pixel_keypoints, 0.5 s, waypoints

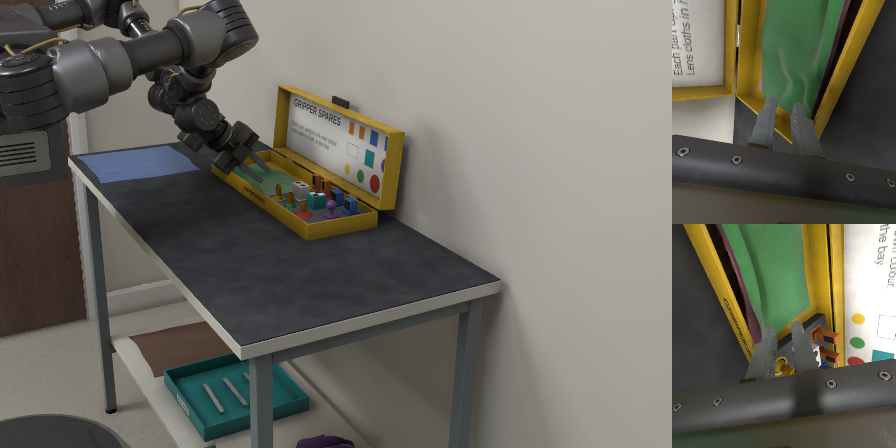R -169 -116 1857, 60 54 59, 63 -77 7, 18. L -265 -178 2013, 60 54 59, -63 77 -7, 18. Base. Camera 1436, 2 -93 -36

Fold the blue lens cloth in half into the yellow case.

R370331480384408474403389480 L339306481353376476371359481 B500500500
